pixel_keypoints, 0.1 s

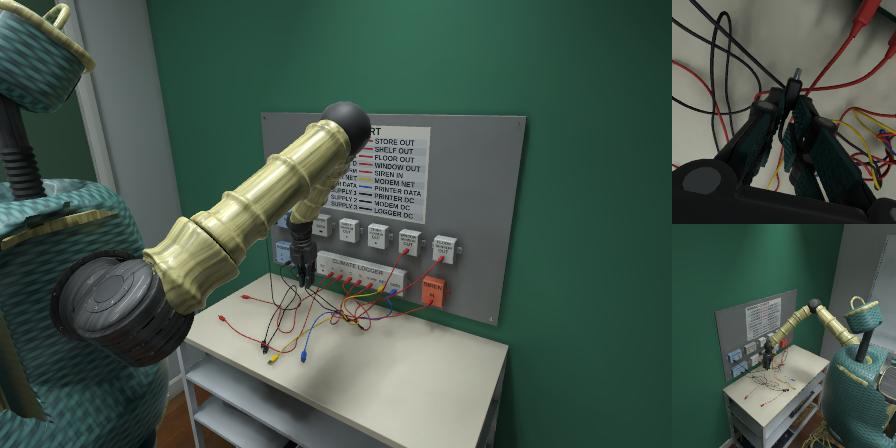R -102 198 1331, 7 90 43, 92 11 -38, 12. Camera 766, -2 -94 -34

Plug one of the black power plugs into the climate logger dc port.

R470534524471577522475578523
